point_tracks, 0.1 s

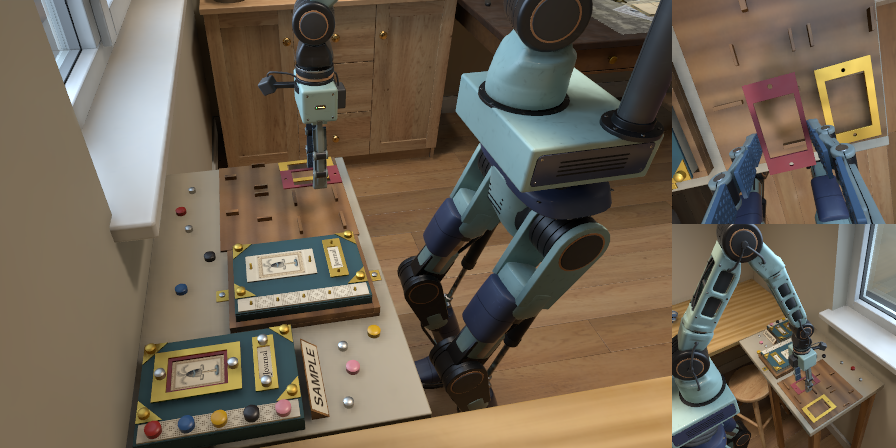R -37 -106 980, -1 76 65, -20 -64 74, 57. Base. Camera 632, 0 -76 -65
0: (314.6, 110.2, 0.903)
1: (319.3, 178.7, 0.952)
2: (312.2, 156.3, 1.009)
base: (0.000, 0.000, 0.000)

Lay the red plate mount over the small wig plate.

0: (307.9, 117.5, 0.859)
1: (313.6, 188.1, 0.910)
2: (307.1, 165.5, 0.964)
